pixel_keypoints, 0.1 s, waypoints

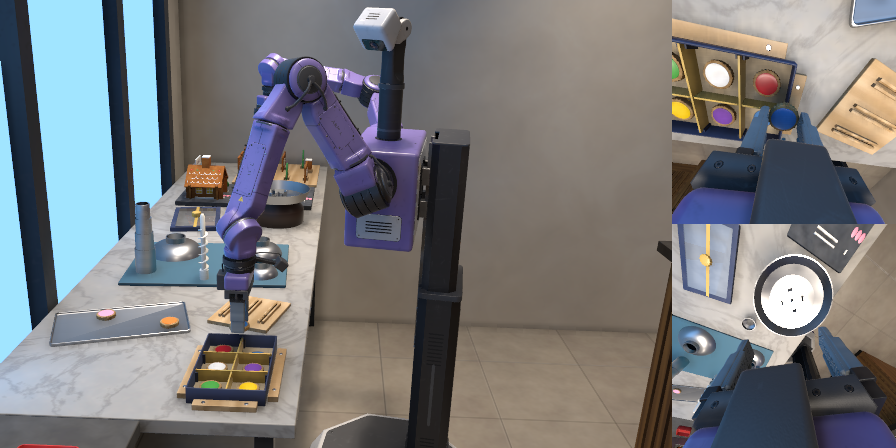R -209 -301 2233, -3 95 31, 79 -17 59, 94. L -207 210 1456, -4 95 31, 2 -31 95, 42. Base. Camera 723, 3 -95 -31

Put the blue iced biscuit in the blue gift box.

R436308500421365500450360500 L421578478423647476419665480 B500500500
